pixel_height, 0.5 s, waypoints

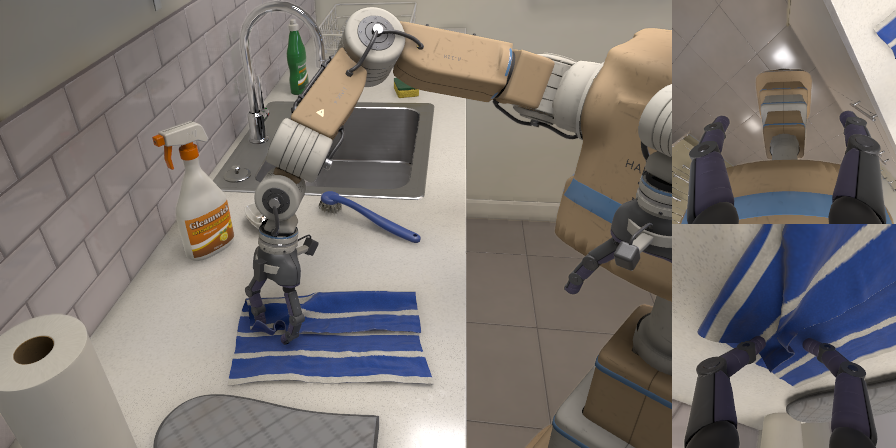R -144 652 674, -16 97 -17, 73 0 -68, 43, tips 0 -30 146, 0 30 146. L 318 480 493, 0 100 0, -69 0 72, 126, tips 0 75 146, 0 -74 147. Camera 669, -4 56 83, 100 6 0

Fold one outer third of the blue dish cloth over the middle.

R268324015500500500542t500474499i500516500 L633311189500500500500
